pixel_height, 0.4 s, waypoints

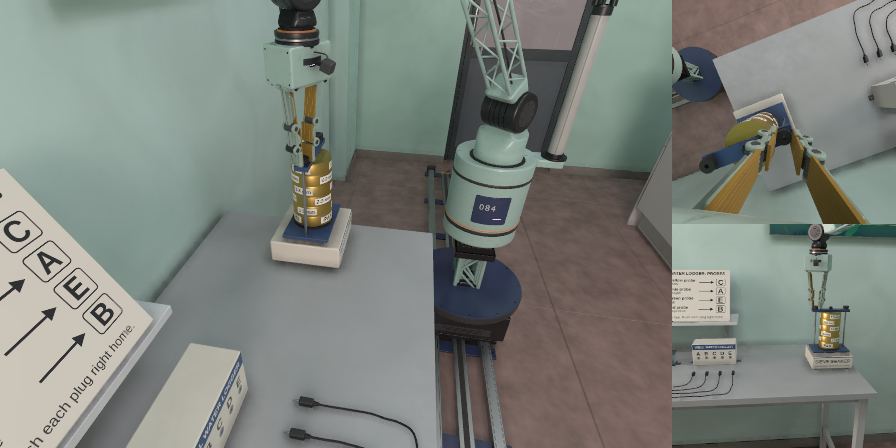R -77 377 867, 0 100 0, -64 0 -77, 28. Base. Camera 701, 0 55 83, 100 0 0

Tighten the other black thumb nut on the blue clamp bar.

R302152323500575500484 B500500500
